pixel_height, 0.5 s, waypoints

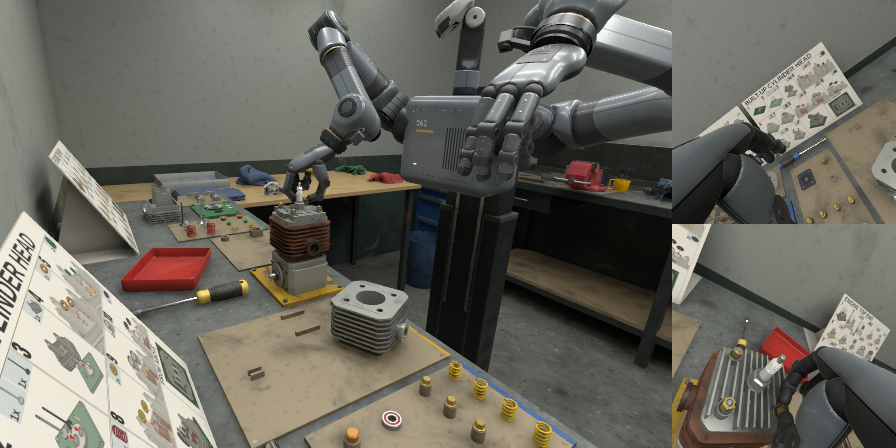R -63 202 806, -1 100 2, -100 -1 -9, 0, tips 17 35 107, 25 56 109, 6 44 65, -13 41 58. L 200 53 443, 0 100 0, 77 0 64, 96, tips 17 13 122, 29 -106 123, 6 -107 125, -18 -107 121. Base. Camera 379, 1 29 96, 100 -4 0

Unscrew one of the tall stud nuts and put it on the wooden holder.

R302202176500430500500t501507497i499493496m500500499r500501499 L500162326500500500500t500500500i500500500m500500500r500500500 B500500500
